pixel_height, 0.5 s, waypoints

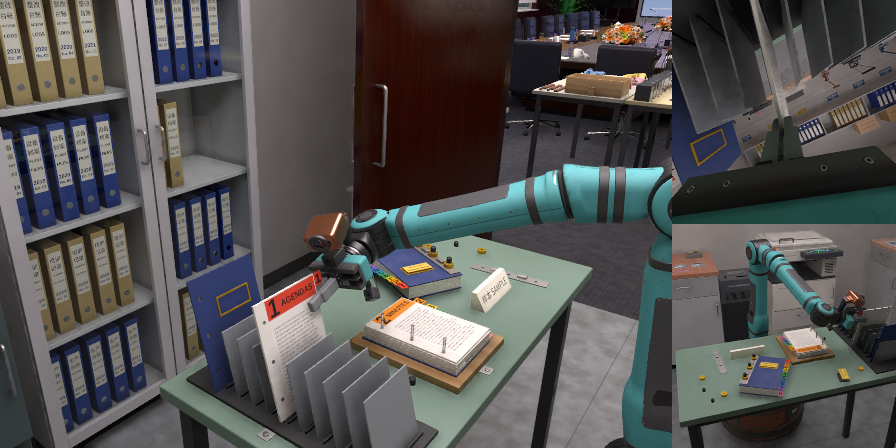R -41 524 908, -54 26 -80, 76 -25 -60, 4. Base. Camera 695, 0 38 93, 100 0 0

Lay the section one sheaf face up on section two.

R365220265495501491496 B500500500
